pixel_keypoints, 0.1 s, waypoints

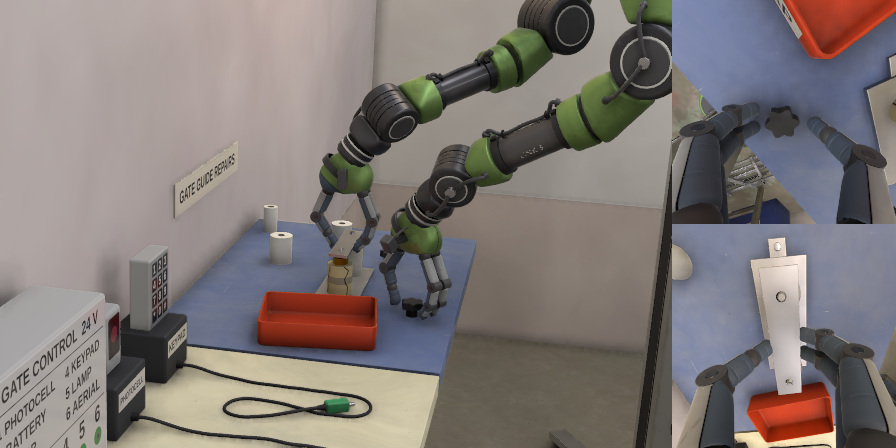R 16 28 1908, -2 96 27, 98 7 -18, 25, tips 0 -20 144, 12 22 146, -12 22 146. L 122 126 1804, -4 96 28, -71 -22 67, 52, tips 0 35 145, 12 -34 147, -12 -34 147. Base. Camera 633, 4 -96 -27

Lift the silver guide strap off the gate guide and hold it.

R509416499499518498517520499t500531484i500473489m500474489 L579508500559606499590623501t500500500i500500500m500500500 B500500500
